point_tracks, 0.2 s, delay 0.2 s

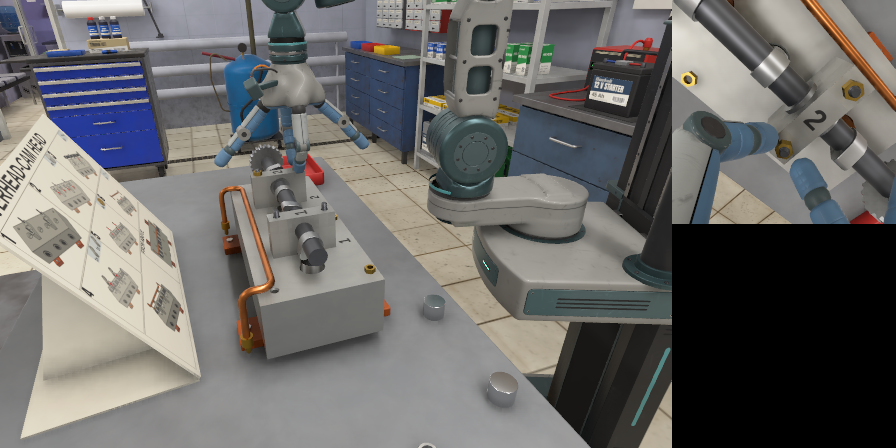R -69 -111 722, 2 88 47, -31 -44 84, 21, tips 0 -19 157, 124 0 138, 0 20 158, -124 0 138. Base. Camera 413, -3 -88 -47
0: (289.7, 86.6, 0.666)
1: (297.6, 162.2, 0.705)
2: (292.2, 155.0, 0.739)
3: (0.000, -0.019, 0.157)
4: (0.124, 0.000, 0.138)
5: (0.000, 0.020, 0.158)
6: (-0.124, 0.000, 0.138)
base: (0.000, 0.000, 0.000)

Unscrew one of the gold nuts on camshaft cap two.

0: (289.8, 88.3, 0.667)
1: (297.6, 163.7, 0.706)
2: (292.3, 156.5, 0.740)
5: (0.000, 0.019, 0.158)
